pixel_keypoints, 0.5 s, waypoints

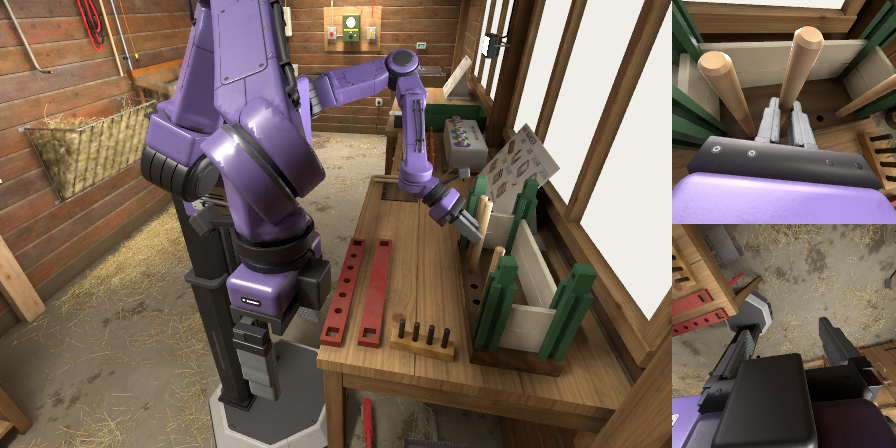R -51 130 380, 2 85 53, -34 50 -80, 94. L 343 25 861, 70 71 -7, -53 46 -72, 17. Base. Camera 638, -2 -85 -53

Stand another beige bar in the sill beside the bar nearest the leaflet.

R441545500 L602471509636524516638519502 B500500500
